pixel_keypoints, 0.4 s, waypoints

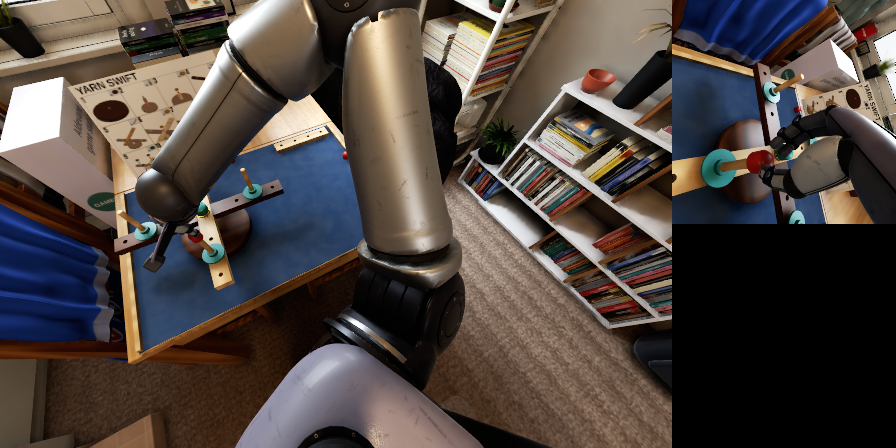R -295 14 489, 6 43 90, -91 -35 23, 18, tips 13 25 104, 20 55 105, 5 56 104, -8 34 55. Base. Head -52 59. Camera 667, 0 -51 -86

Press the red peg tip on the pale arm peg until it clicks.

R309466512360515511348508507t500504500i500494501m500495501r500500501 B500500500 E500500
